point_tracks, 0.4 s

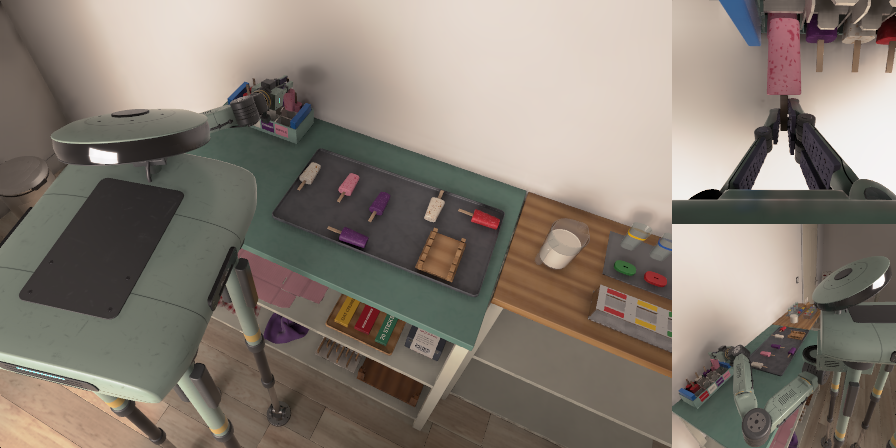R -161 -451 1522, 40 -53 75, -91 -34 24, 9. Base. Camera 1124, 2 -61 -79
0: (266.5, 95.4, 1.432)
1: (289.3, 84.5, 1.518)
2: (281.3, 82.1, 1.525)
base: (0.000, 0.000, 0.000)

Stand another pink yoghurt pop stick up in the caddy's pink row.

0: (266.8, 98.7, 1.440)
1: (289.2, 87.5, 1.527)
2: (281.9, 85.3, 1.533)
